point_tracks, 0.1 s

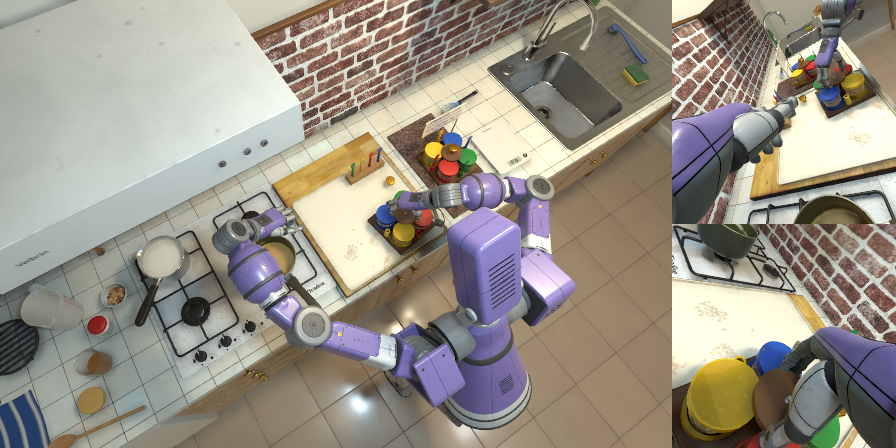R 238 -33 1424, -2 38 93, -94 -33 12, 68, tips 15 4 125, 24 85 125, 6 89 125, -10 43 56. L -164 30 1197, 8 35 94, -64 74 -22, 0, tips 65 -95 80, 23 -80 105, 5 -84 111, -13 -79 106. Base. Camera 1411, 1 -40 -92
0: (409.6, 198.7, 1.313)
1: (415.4, 217.7, 1.419)
2: (391.2, 209.6, 1.430)
3: (0.015, 0.004, 0.125)
4: (0.024, 0.085, 0.125)
5: (0.006, 0.089, 0.125)
6: (-0.010, 0.043, 0.056)
10: (269.7, 218.8, 1.084)
11: (276.7, 235.9, 1.195)
12: (281.2, 230.8, 1.199)
13: (0.065, -0.095, 0.080)
14: (0.023, -0.080, 0.105)
15: (0.005, -0.084, 0.111)
16: (-0.013, -0.079, 0.106)
base: (0.000, 0.000, 0.000)

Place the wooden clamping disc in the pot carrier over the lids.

0: (409.6, 198.6, 1.314)
1: (415.6, 217.7, 1.420)
2: (390.9, 209.4, 1.431)
3: (0.015, 0.003, 0.125)
4: (0.024, 0.086, 0.125)
5: (0.007, 0.090, 0.125)
6: (-0.010, 0.042, 0.056)
10: (269.8, 218.8, 1.085)
11: (276.7, 235.8, 1.195)
12: (281.2, 230.8, 1.199)
14: (0.023, -0.081, 0.105)
15: (0.005, -0.085, 0.111)
16: (-0.014, -0.078, 0.106)
